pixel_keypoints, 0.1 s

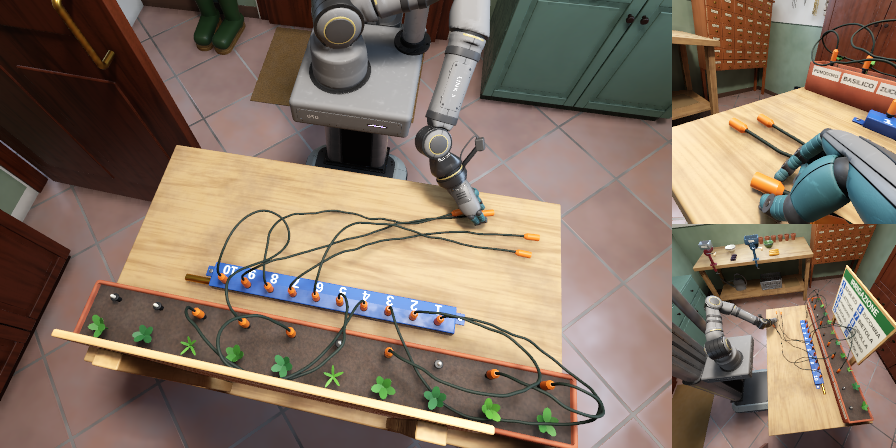R 335 -25 964, 61 28 74, 9 90 -42, 9, tips 14 24 104, 13 54 105, 5 37 63. Base. Camera 892, -4 -41 -91

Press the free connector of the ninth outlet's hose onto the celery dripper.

R625455499644475497646488500t499503500i500498500m500500500 B500500500
